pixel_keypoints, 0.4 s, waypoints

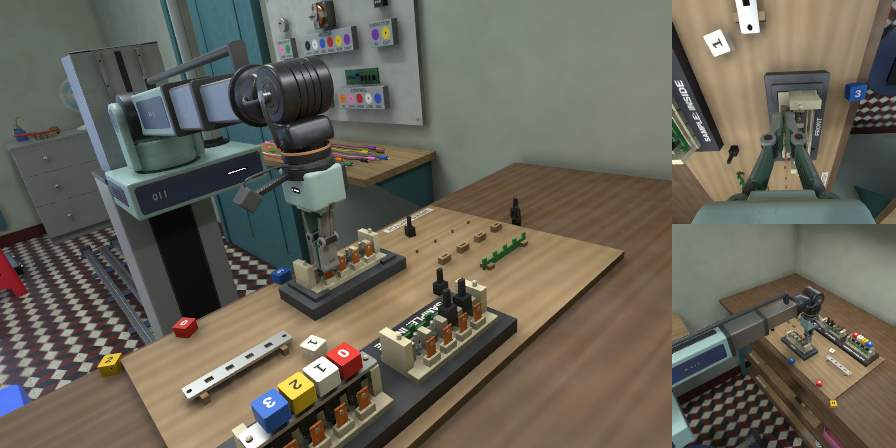R -14 48 609, 15 91 39, -62 -22 76, 1. Base. Camera 352, -15 -91 -38

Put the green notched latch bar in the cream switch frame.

R499396497532528472493515521 B500500500
